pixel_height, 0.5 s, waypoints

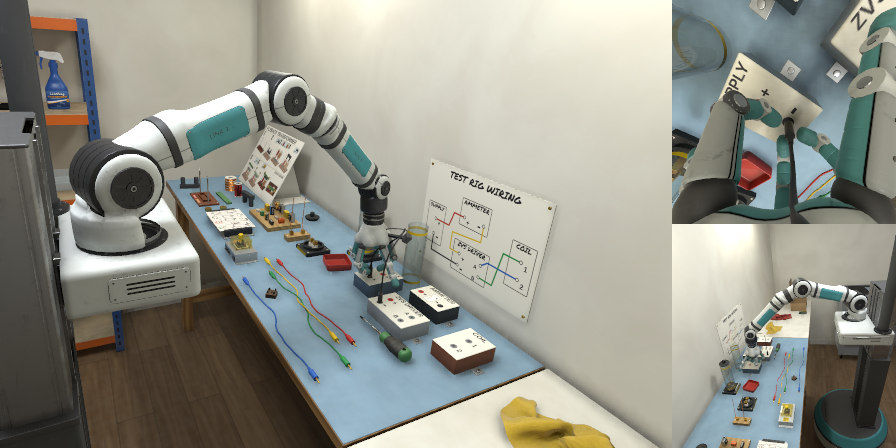R 147 605 1202, 8 100 -3, -99 8 -15, 24, tips 0 -18 133, 111 -36 131, 14 19 133, -11 15 133, -111 -36 130. Base. Camera 665, 2 36 93, 100 -7 0

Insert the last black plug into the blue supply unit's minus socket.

R370266073500500500497t500501499i502499498m496496500r500500500l499500499 B500500500
